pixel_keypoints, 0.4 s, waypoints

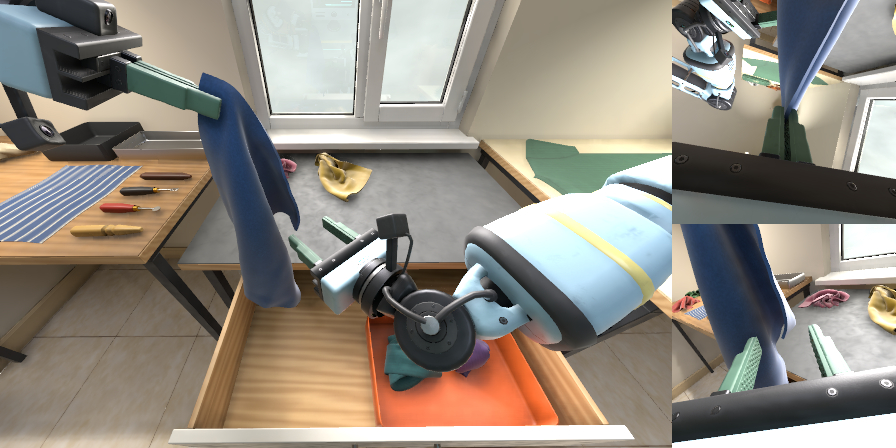R -36 16 355, -65 -44 62, 76 -44 48, 54. L -136 -128 238, 88 20 44, -22 -66 72, 3. Base. Head 0 43. Camera 612, 0 -73 -68

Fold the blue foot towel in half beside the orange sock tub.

L210225501374316493370322506 B500500500
